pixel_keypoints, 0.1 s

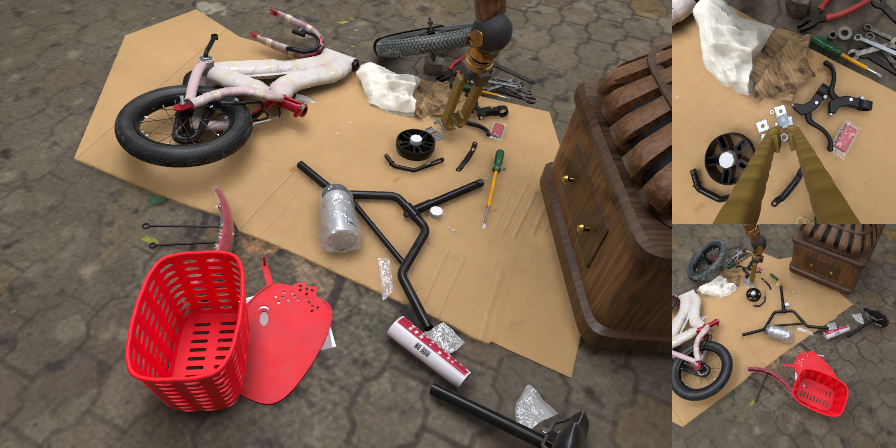R 336 -295 1595, -9 49 87, 96 -19 21, 13. Camera 1033, 1 -67 -74

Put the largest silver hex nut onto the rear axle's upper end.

R631277482614326481623324480
